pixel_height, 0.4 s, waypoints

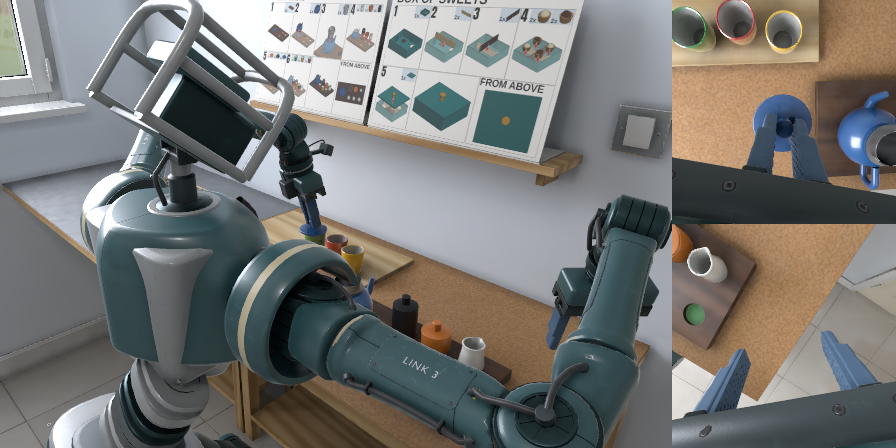R 355 445 621, 0 97 26, 100 -1 1, 72. L -46 450 1059, 22 97 14, 51 0 -86, 16. Base. Camera 631, 0 40 92, 100 -1 0

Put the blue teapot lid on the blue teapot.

R581338187 L336241180499524500492 B500500500
